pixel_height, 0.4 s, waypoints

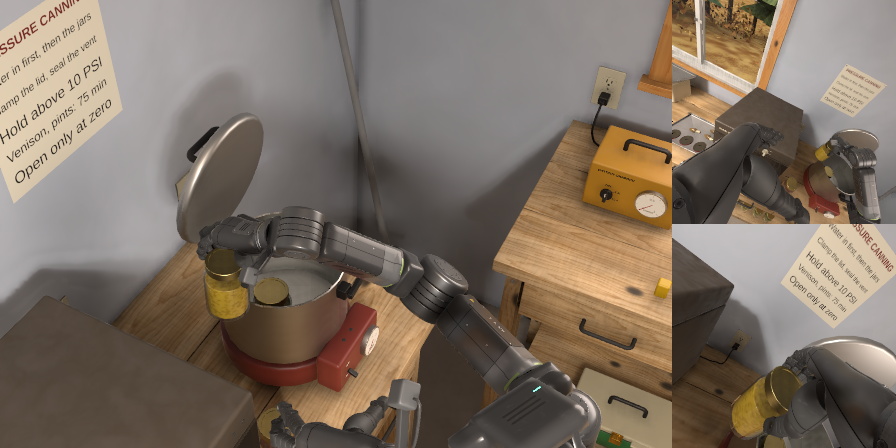R -202 1131 1021, -23 96 15, -80 -28 53, 74, tips 15 4 125, 21 93 125, 4 93 125, -12 88 122, -27 89 109. L -12 878 569, 3 53 85, 99 -11 3, 96, tips 15 12 123, 21 -106 124, 4 -106 125, -13 -107 122, -28 -104 102. Camera 1518, -1 71 71, 100 1 0

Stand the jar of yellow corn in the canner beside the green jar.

R270206408499516499485t502540493i499480500m500489499r500500500l500500500 L332407640500500500500
